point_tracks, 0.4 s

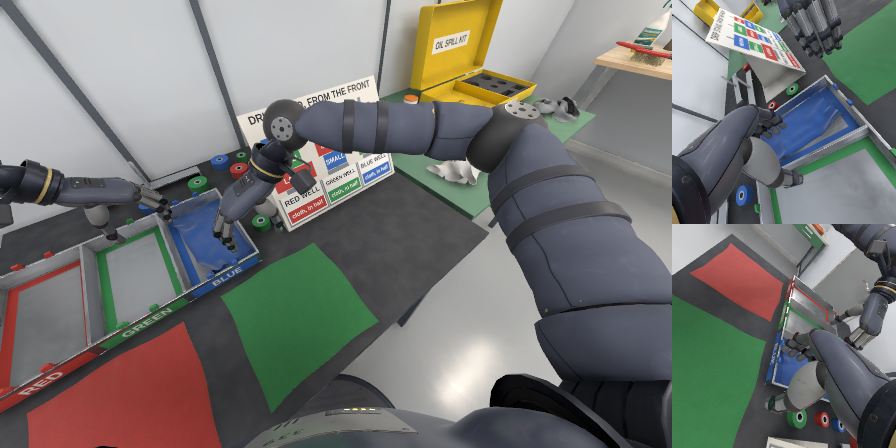R -159 23 463, 0 64 77, -89 36 -30, 76, tips 15 1 125, 21 93 125, 4 92 126, -13 91 122, -27 94 108. L -399 8 481, -1 65 76, -76 50 -43, 71, tips 15 -3 125, 21 -91 125, 4 -88 126, -13 -89 122, -29 -92 108. Base. Head -8 50. Camera 506, 0 -64 -77
0: (235.4, 189.7, 0.371)
1: (278.3, 226.1, 0.478)
2: (230.7, 244.0, 0.449)
3: (0.015, 0.001, 0.125)
4: (0.021, 0.093, 0.125)
5: (0.004, 0.092, 0.126)
6: (-0.013, 0.091, 0.122)
7: (-0.027, 0.094, 0.108)
10: (97.5, 181.3, 0.390)
11: (116.9, 238.2, 0.462)
12: (165.8, 216.0, 0.501)
13: (0.015, -0.003, 0.125)
14: (0.021, -0.091, 0.125)
15: (0.004, -0.088, 0.126)
16: (-0.013, -0.089, 0.122)
17: (-0.029, -0.092, 0.108)
base: (0.000, 0.000, 0.000)
head: (-0.138, 0.873)

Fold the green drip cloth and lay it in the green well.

0: (250.6, 207.7, 0.354)
1: (291.6, 240.4, 0.462)
2: (242.5, 262.1, 0.430)
3: (0.015, 0.000, 0.125)
4: (0.021, 0.094, 0.125)
6: (-0.013, 0.094, 0.122)
7: (-0.027, 0.095, 0.107)
10: (122.8, 190.4, 0.384)
11: (137.0, 247.4, 0.455)
12: (188.5, 222.8, 0.496)
13: (0.015, 0.000, 0.125)
14: (0.021, -0.093, 0.125)
15: (0.004, -0.093, 0.126)
16: (-0.013, -0.093, 0.122)
17: (-0.028, -0.094, 0.107)
